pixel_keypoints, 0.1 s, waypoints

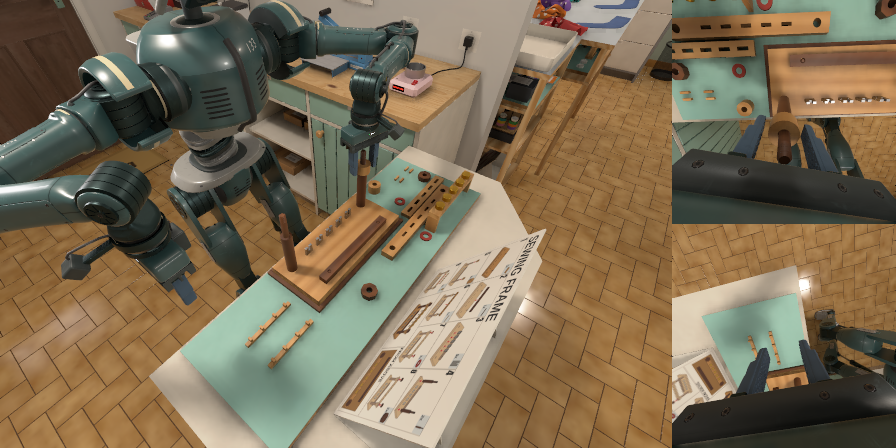R -257 105 547, 2 68 74, -78 -46 43, 42. L 69 -149 852, 1 68 74, -81 44 -39, 50. Base. Camera 712, -2 -68 -74

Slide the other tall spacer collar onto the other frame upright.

R311524500 L528349498514420496537403500 B500500500
